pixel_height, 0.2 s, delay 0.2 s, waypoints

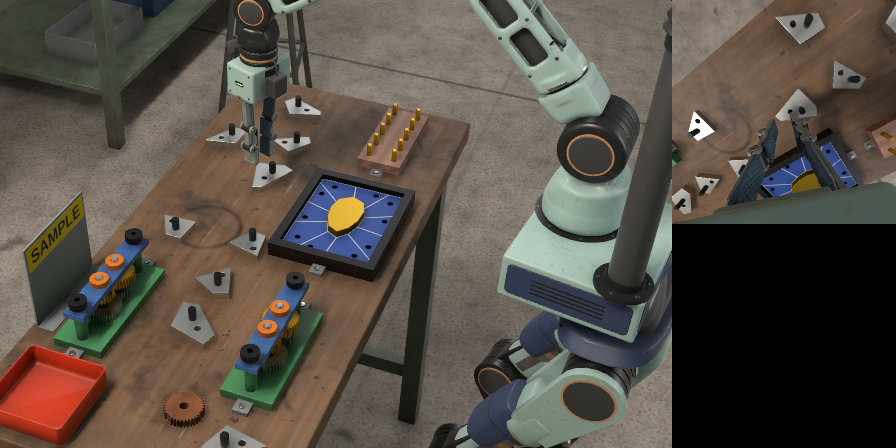R -101 1040 1540, -1 100 0, 63 0 77, 26. Base. Camera 1126, 2 62 79, 100 -3 0

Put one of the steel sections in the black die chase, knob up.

R260146086500500500500 B500500500
